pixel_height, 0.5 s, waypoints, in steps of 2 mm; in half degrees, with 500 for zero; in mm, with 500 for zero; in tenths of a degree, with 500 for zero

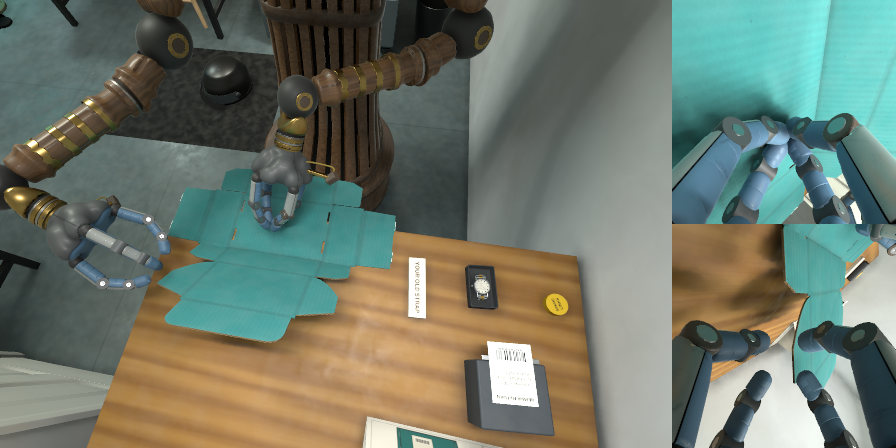R -387 622 183, 81 45 -37, 40 -89 -19, 46, tips 0 -33 178, 33 0 178, 0 33 179, -33 0 179. L -176 712 308, -29 72 -63, 58 -39 -71, 6, tips 0 15 179, 7 2 175, -3 -10 177, -15 1 179. Base. Camera 1531, -3 92 39, 100 4 0

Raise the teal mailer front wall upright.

R154264454500501500500t500500501i500500500m500500500r500500499 L272224404500500500507t500499499i518493508m508492504r502500499 B500500500
